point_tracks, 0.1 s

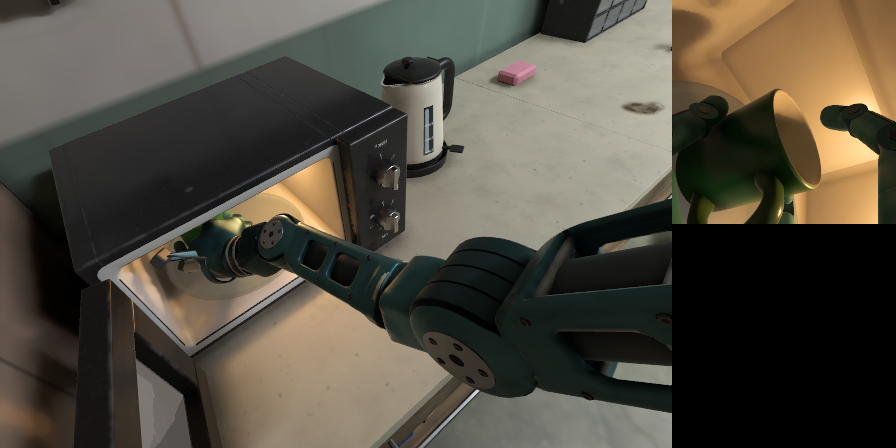R -239 -9 613, -60 -40 69, 56 -83 0, 84, tips 0 -59 153, 37 21 153, -43 25 153. Camera 482, -13 -69 -72
0: (225.2, 249.3, 0.530)
1: (181.9, 242.7, 0.612)
2: (215.4, 193.5, 0.613)
3: (0.000, -0.059, 0.153)
4: (0.037, 0.021, 0.153)
5: (-0.043, 0.025, 0.153)

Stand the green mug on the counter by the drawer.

0: (225.1, 249.7, 0.530)
1: (187.1, 235.2, 0.612)
2: (209.8, 201.7, 0.612)
3: (0.000, -0.036, 0.150)
4: (0.021, 0.012, 0.148)
5: (-0.023, 0.013, 0.148)
